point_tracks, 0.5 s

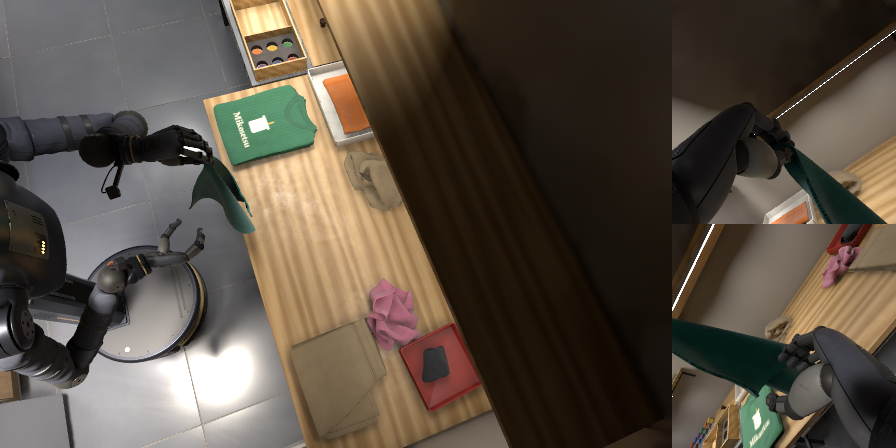R -409 12 1096, 32 -86 41, 89 41 18, 45, tips 15 17 124, 21 77 125, 4 77 125, -13 77 121, -27 79 109. L -308 -150 933, 67 14 73, -73 30 61, 0, tips 16 -47 121, 22 -57 126, 4 -55 125, -12 -51 122, -28 -52 109. Base. Camera 2136, 7 -31 -95
0: (166.1, 266.3, 1.047)
1: (176.1, 222.5, 1.091)
2: (198.6, 232.2, 1.102)
3: (0.015, 0.017, 0.124)
4: (0.021, 0.077, 0.125)
5: (0.004, 0.077, 0.125)
6: (-0.013, 0.077, 0.121)
7: (-0.027, 0.079, 0.109)
10: (153.5, 145.0, 0.845)
11: (202.3, 161.1, 0.939)
12: (206.8, 157.7, 0.927)
13: (0.016, -0.047, 0.121)
14: (0.022, -0.057, 0.126)
15: (0.004, -0.055, 0.125)
16: (-0.012, -0.051, 0.122)
17: (-0.028, -0.052, 0.109)
base: (0.000, 0.000, 0.000)

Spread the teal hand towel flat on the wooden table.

0: (164.8, 260.8, 1.037)
1: (174.9, 216.7, 1.080)
2: (197.7, 227.0, 1.095)
5: (0.004, 0.078, 0.125)
6: (-0.013, 0.078, 0.121)
10: (157.1, 147.8, 0.843)
11: (205.6, 163.7, 0.937)
12: (210.2, 160.3, 0.925)
13: (0.021, -0.078, 0.101)
14: (0.019, -0.033, 0.115)
15: (0.005, -0.045, 0.119)
16: (-0.012, -0.050, 0.122)
